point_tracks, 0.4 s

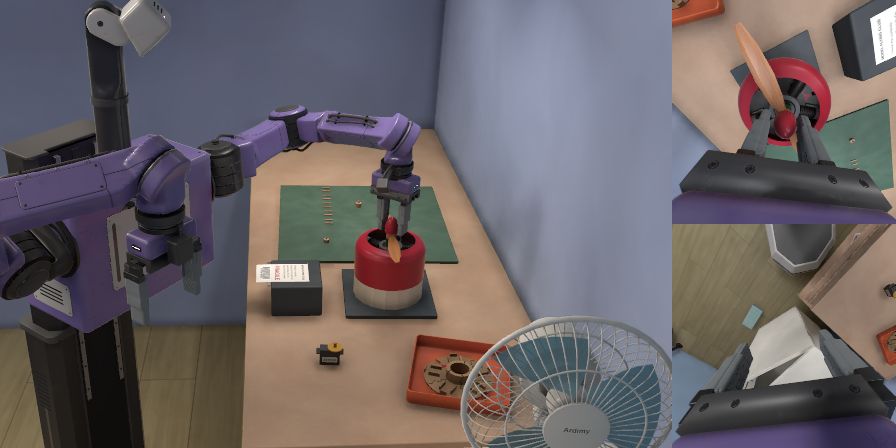R -250 111 1229, -3 89 45, 57 -36 74, 94. L 123 3 1812, -3 89 46, -84 -27 47, 38. Base. Camera 1803, 3 -89 -45
0: (160.4, 226.2, 1.174)
1: (137.0, 315.4, 1.187)
2: (192.9, 282.5, 1.271)
10: (395.3, 174.1, 1.757)
11: (380.1, 220.9, 1.826)
12: (403.4, 228.3, 1.799)
base: (0.000, 0.000, 0.000)

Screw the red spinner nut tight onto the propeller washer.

0: (160.4, 226.2, 1.174)
1: (137.0, 315.3, 1.187)
2: (192.9, 282.5, 1.271)
10: (394.9, 174.2, 1.757)
11: (382.4, 222.1, 1.822)
12: (400.2, 227.2, 1.803)
